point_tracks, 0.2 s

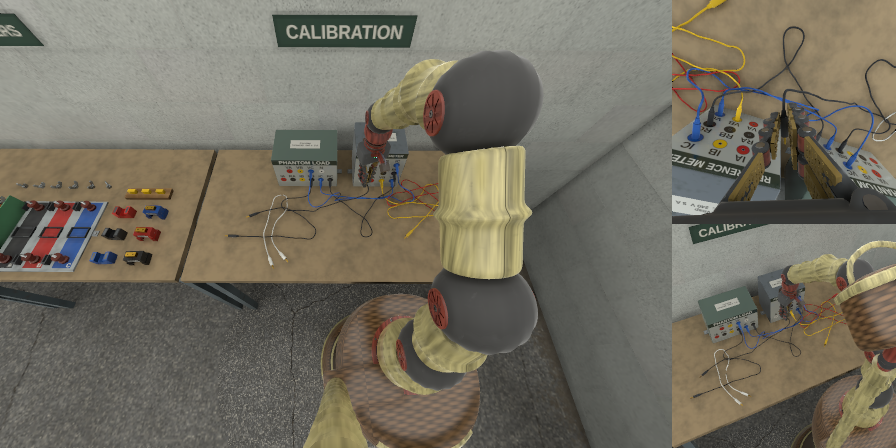R 109 -163 913, -4 42 91, -93 33 -19, 11. Base. Camera 925, 0 -47 -88
0: (370.6, 156.0, 0.804)
1: (368.9, 176.7, 0.915)
2: (361.2, 179.1, 0.910)
base: (0.000, 0.000, 0.000)

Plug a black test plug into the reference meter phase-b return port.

0: (385.7, 151.9, 0.821)
1: (381.9, 173.2, 0.931)
2: (376.5, 173.9, 0.929)
base: (0.000, 0.000, -0.001)
